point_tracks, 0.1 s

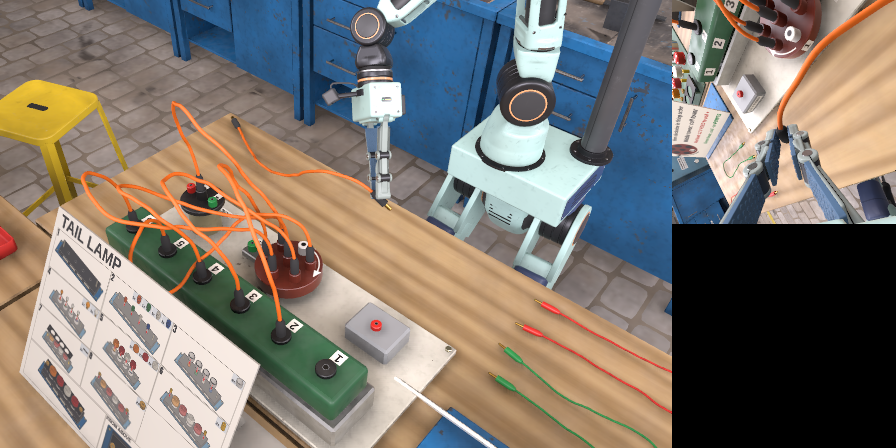R 79 -66 1168, 5 99 9, -32 -7 94, 14. Base. Camera 905, 2 -73 -68
0: (375.9, 119.6, 1.158)
1: (382.6, 186.6, 1.152)
2: (375.3, 186.4, 1.184)
base: (0.000, 0.000, 0.000)

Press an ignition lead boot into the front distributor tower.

0: (364.5, 116.8, 1.147)
1: (363.3, 184.6, 1.146)
2: (356.7, 184.1, 1.163)
